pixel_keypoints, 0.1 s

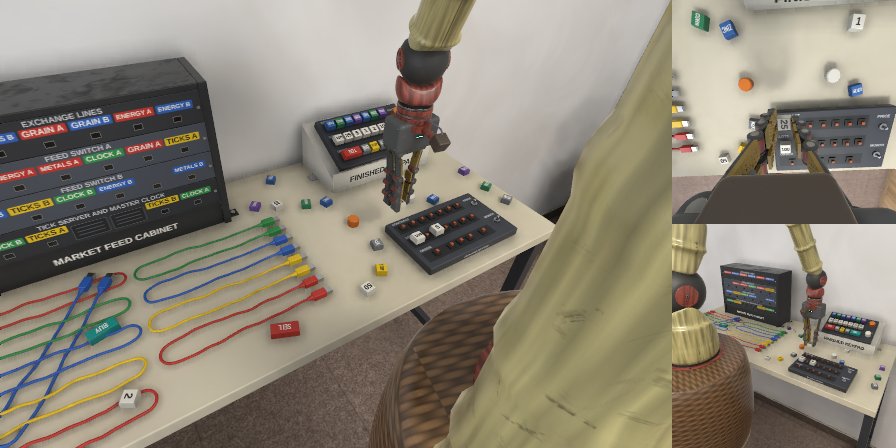R 131 -57 816, -4 76 64, 86 -30 41, 21. Base. Camera 570, 3 -76 -65

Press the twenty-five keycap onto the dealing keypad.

R578385491564468489573457494 B500500500
